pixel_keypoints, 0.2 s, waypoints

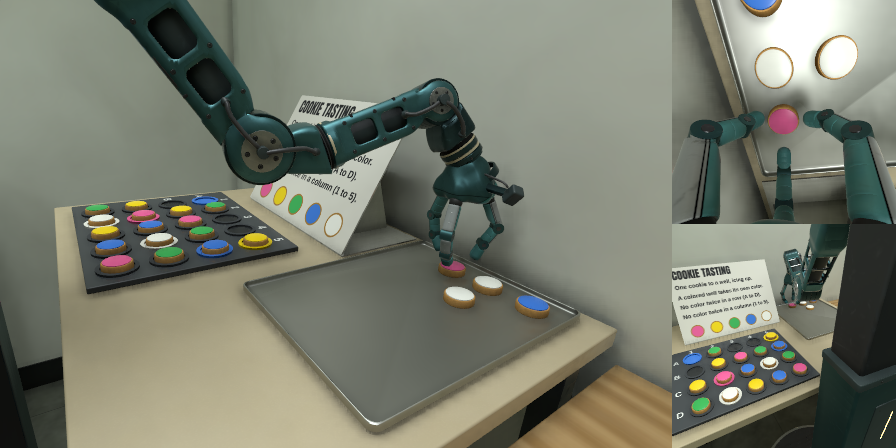R 199 44 667, -6 94 33, -100 -7 2, 53, tips 0 -35 152, 30 17 153, -30 17 153. Base. Camera 296, 5 -94 -33

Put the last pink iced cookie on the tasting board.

R628444506636548506596543506t500501500i500500500m500500500 B500500500
